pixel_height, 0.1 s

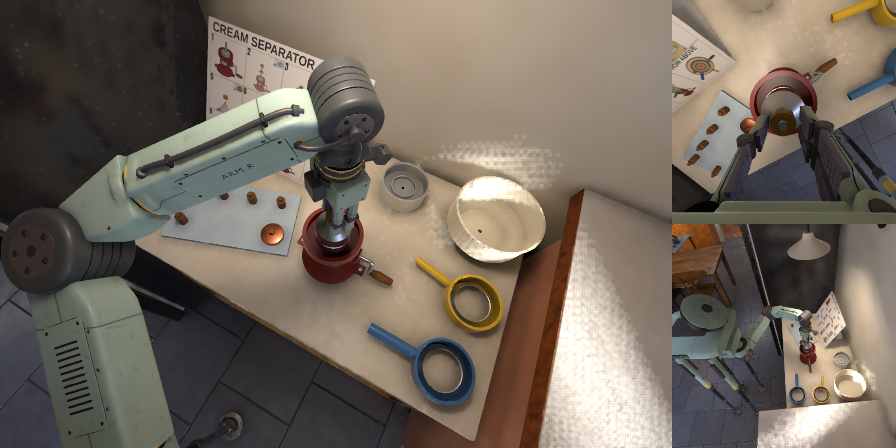R 19 473 251, 0 100 0, 48 0 -88, 38. Base. Camera 690, 4 90 44, 100 -4 0

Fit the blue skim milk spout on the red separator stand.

R337210237500499500500 B500500500
